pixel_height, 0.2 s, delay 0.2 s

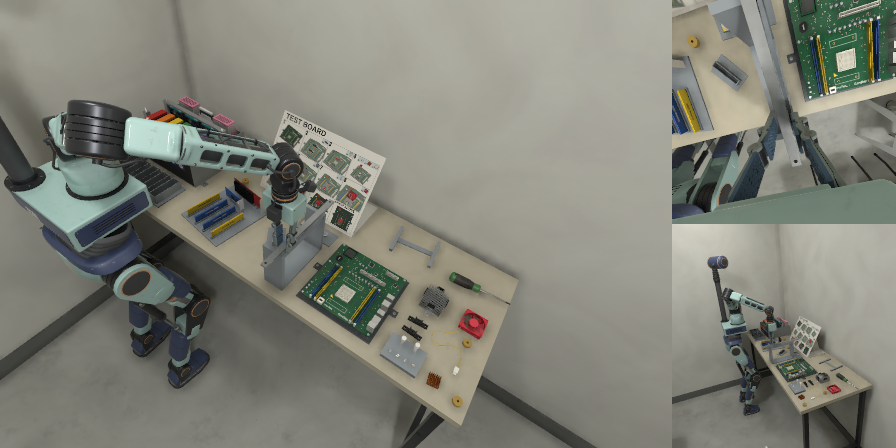R -57 818 676, 0 100 1, 83 0 -56, 26. Base. Camera 1009, 8 73 68, 99 -11 0

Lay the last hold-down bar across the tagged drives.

R283241191500500500482 B500500500
